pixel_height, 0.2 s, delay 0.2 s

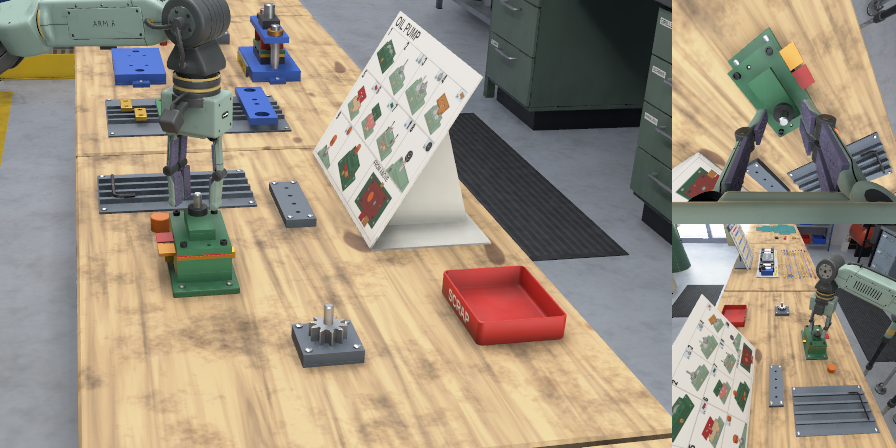R -170 561 1372, -1 100 0, -93 -1 36, 42. Base. Camera 668, 2 40 92, 100 -4 0

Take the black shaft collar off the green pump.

R196199096500500499460 B500500500
